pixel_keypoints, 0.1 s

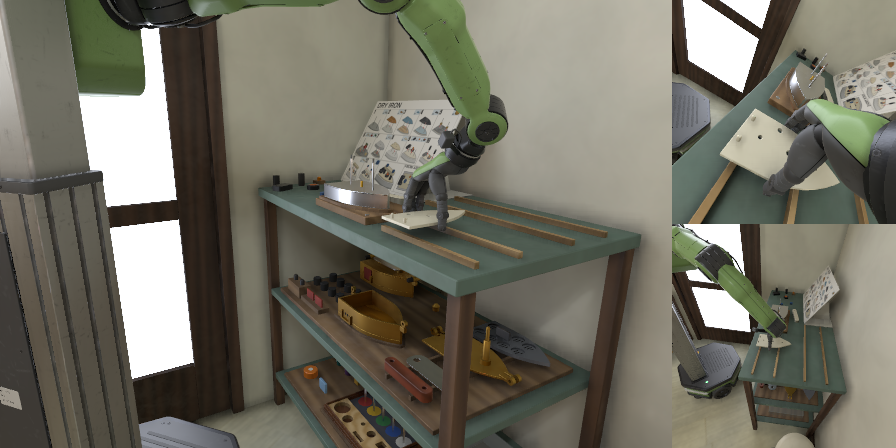R 176 -13 872, -7 97 24, -48 -25 84, 85, tips 15 -3 125, 21 97 126, 4 95 125, -12 93 121. Base. Camera 1050, -1 -97 -26

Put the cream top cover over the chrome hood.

R596376491603476499574462485t500511502i500495501m500497500r500497500 B500500500
